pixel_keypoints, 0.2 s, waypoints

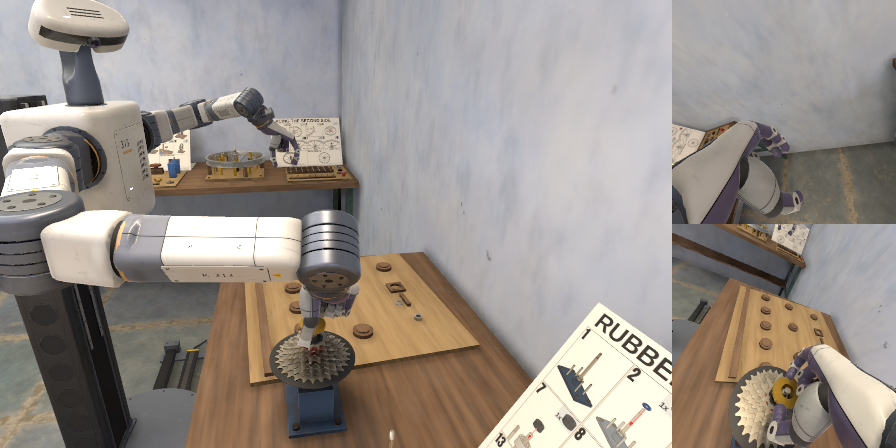R -39 163 613, -19 90 39, 19 -36 91, 21, tips 16 21 107, 17 71 107, 6 45 63, -10 43 56, -22 41 51. L -171 -207 1329, 1 93 36, -81 22 -54, 55, tips 15 -12 124, 24 -82 125, 7 -82 125, -10 -40 66, -21 -39 59. Base. Camera 526, 0 -93 -36

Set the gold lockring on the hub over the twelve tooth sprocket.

R488560502471667513476651491t500505498i501495498m500500501r500500500l500500500 L446352500437409498459404502t500500500i500500500m500500500r500500500l500499500 B500500500
